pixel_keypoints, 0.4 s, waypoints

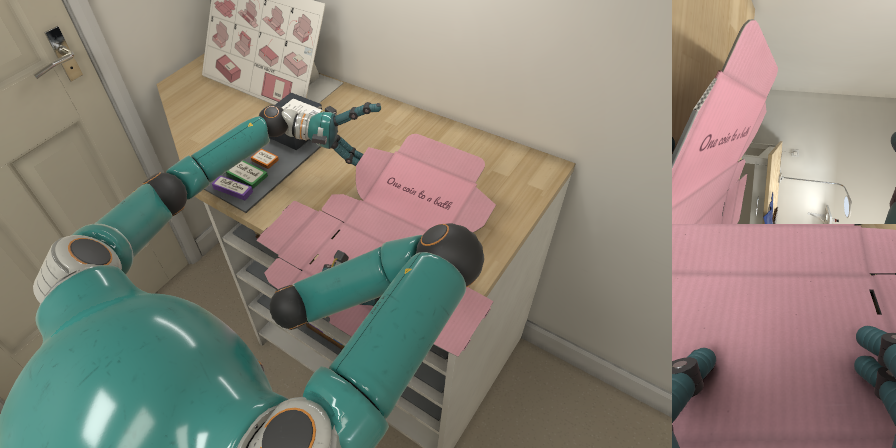R 59 109 1103, 58 -13 80, 79 35 -51, 100, tips 0 -58 146, 12 58 147, -12 59 146. L 84 -192 1209, 97 19 -13, 2 -64 -77, 126, tips 0 84 140, 12 -83 141, -12 -85 140. Base. Camera 913, -10 -67 -74

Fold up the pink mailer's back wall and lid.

R496602508505566509554602506t500494500i500501500m500495502 L482330453538321443526398449t500499500i500500500m500504503 B500500500
